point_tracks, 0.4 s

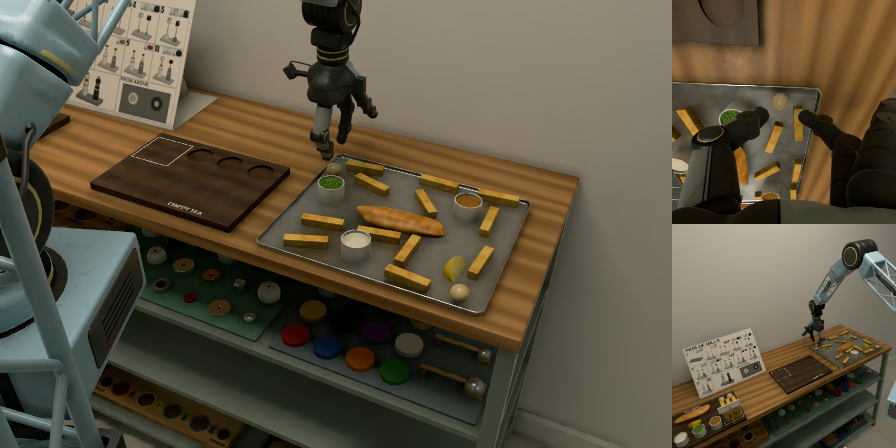R -2 -166 1331, 2 78 63, 44 -57 70, 40, tips 0 -33 176, 30 122 159, 0 30 178, -30 122 159. Camera 1600, 1 -80 -60
0: (332.7, 86.2, 1.256)
1: (327.1, 147.7, 1.310)
2: (340.2, 133.3, 1.352)
3: (0.000, -0.033, 0.176)
4: (0.030, 0.122, 0.159)
5: (0.000, 0.030, 0.178)
6: (-0.030, 0.122, 0.159)

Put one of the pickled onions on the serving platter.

0: (332.6, 101.8, 1.269)
1: (328.2, 162.3, 1.322)
2: (338.7, 147.0, 1.366)
4: (0.030, 0.125, 0.156)
5: (0.000, 0.031, 0.179)
6: (-0.030, 0.125, 0.156)
